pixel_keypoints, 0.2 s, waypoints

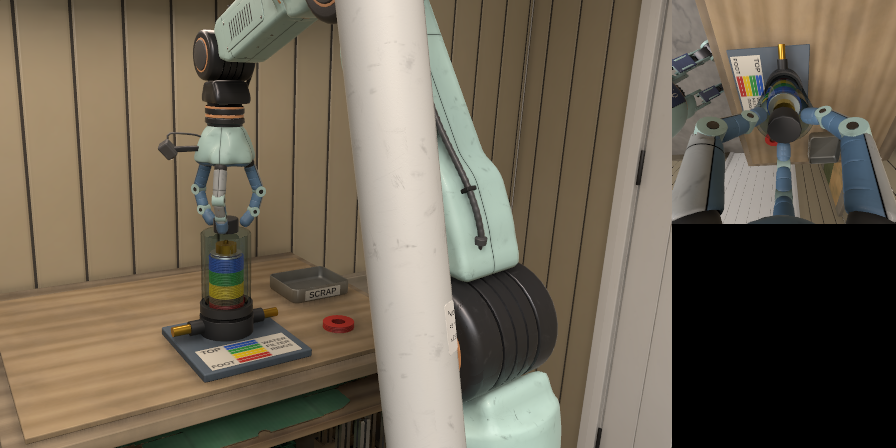R -175 -7 996, -3 97 25, 1 -25 97, 46, tips 0 -31 147, 26 15 146, -27 15 147. Base. Camera 1275, 4 -97 -24

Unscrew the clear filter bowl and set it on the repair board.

R389379500378497506401486495i500500500m500500500 B500500500
